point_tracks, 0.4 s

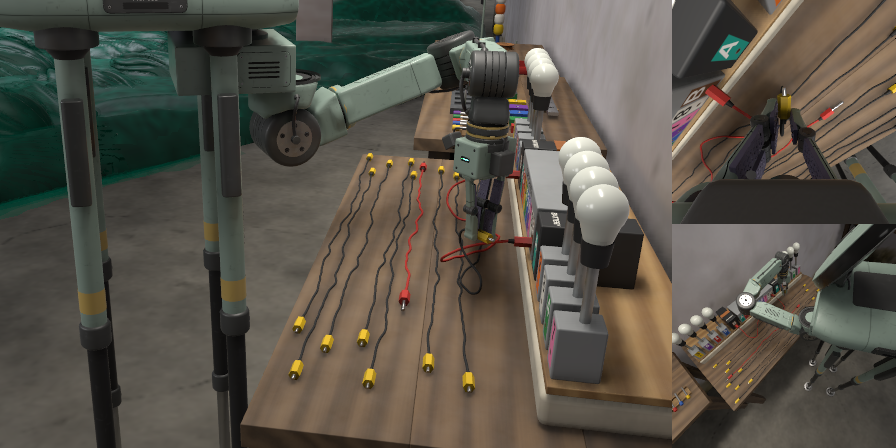R 227 5 1245, -2 93 38, -81 20 -55, 14. Base. Camera 588, 2 -93 -37
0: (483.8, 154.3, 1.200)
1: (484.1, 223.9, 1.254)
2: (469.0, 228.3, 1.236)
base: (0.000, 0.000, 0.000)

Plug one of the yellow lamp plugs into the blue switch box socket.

0: (484.3, 138.5, 1.275)
1: (478.9, 205.1, 1.328)
2: (473.5, 208.3, 1.313)
